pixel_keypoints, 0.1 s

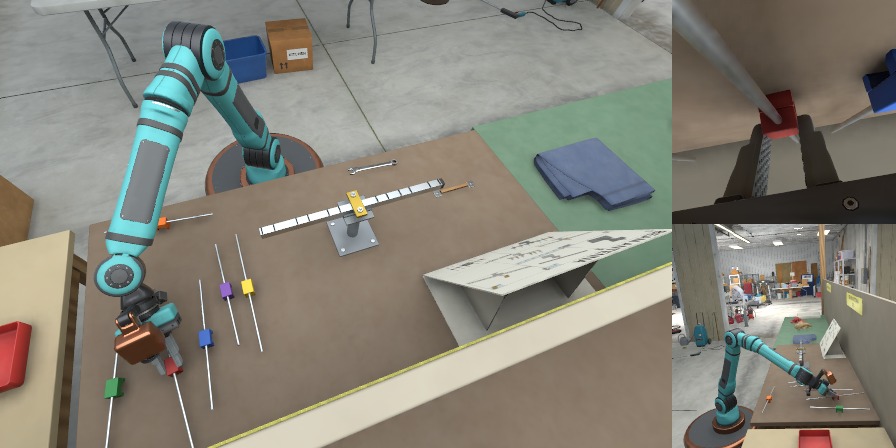R -365 308 687, 36 92 17, 88 -39 27, 24. Camera 788, 3 -52 -85

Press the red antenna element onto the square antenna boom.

R307635488327710492337702483
